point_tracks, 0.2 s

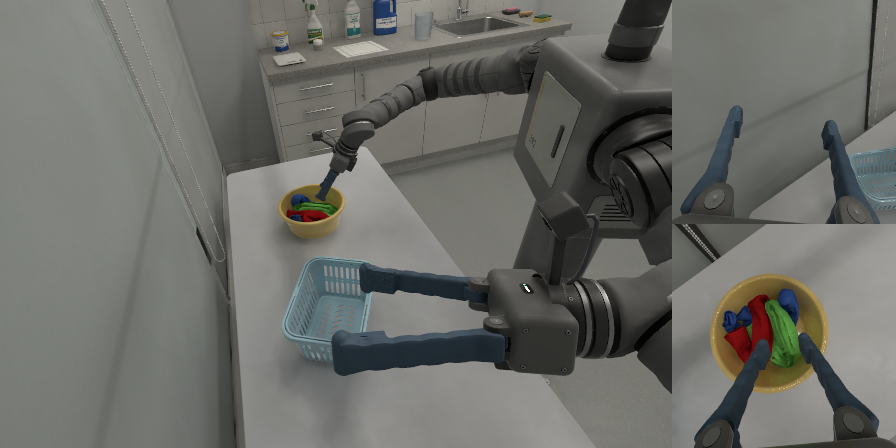R -39 -108 1131, -40 64 66, 19 -64 74, 46. L 23 79 330, -97 1 22, 21 -26 94, 124. Camera 1505, -8 -77 -64
0: (338.0, 160.8, 1.052)
1: (320.4, 195.2, 1.107)
2: (324.9, 183.4, 1.156)
10: (498.8, 313.0, 0.303)
11: (369.4, 276.2, 0.398)
12: (346.0, 354.4, 0.262)

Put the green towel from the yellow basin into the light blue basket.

0: (334.3, 170.8, 1.078)
1: (317.2, 203.9, 1.132)
2: (321.8, 192.0, 1.181)
10: (498.5, 312.9, 0.303)
11: (369.2, 276.2, 0.398)
12: (345.7, 354.3, 0.262)
